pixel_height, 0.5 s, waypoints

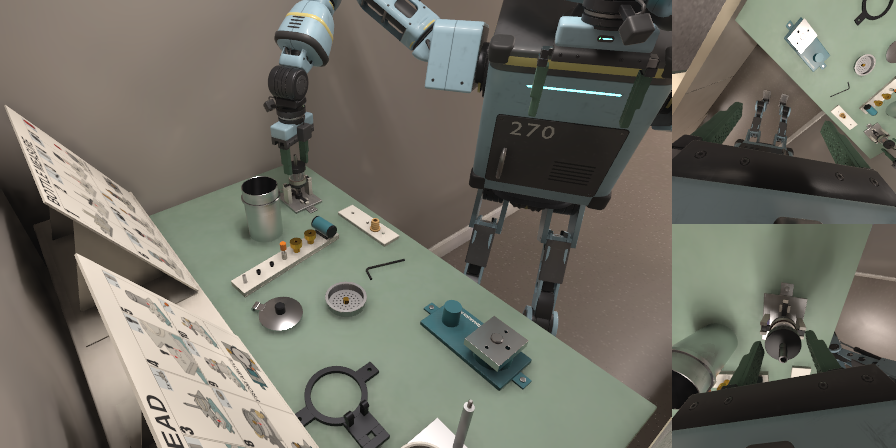R -116 555 985, 0 100 0, 53 0 85, 59. L 343 266 603, 0 100 0, -93 0 37, 110. Camera 666, -2 61 80, 100 3 0

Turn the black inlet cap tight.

R295163110500379500500 L578111400500498500500
